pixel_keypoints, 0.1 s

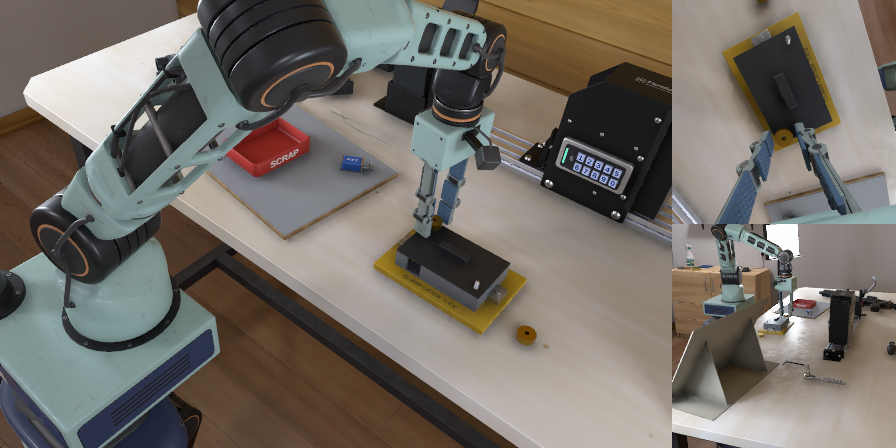R 149 -12 945, -4 73 68, -77 41 -48, 36. Base. Camera 697, 4 -73 -68

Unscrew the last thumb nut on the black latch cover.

R610391501615484491580489510 B500500500
